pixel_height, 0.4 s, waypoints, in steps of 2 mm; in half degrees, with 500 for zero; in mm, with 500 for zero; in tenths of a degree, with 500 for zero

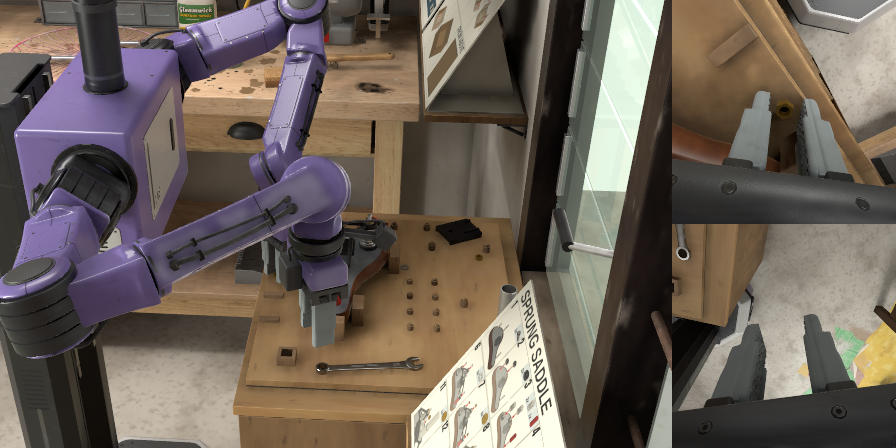R -19 755 954, 0 100 0, 36 0 -93, 34. L -100 963 1381, 0 100 0, -66 0 75, 25. Base. Camera 1793, 0 53 85, 100 -1 0

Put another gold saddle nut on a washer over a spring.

R317325519 L277270414500500500483 B500500500
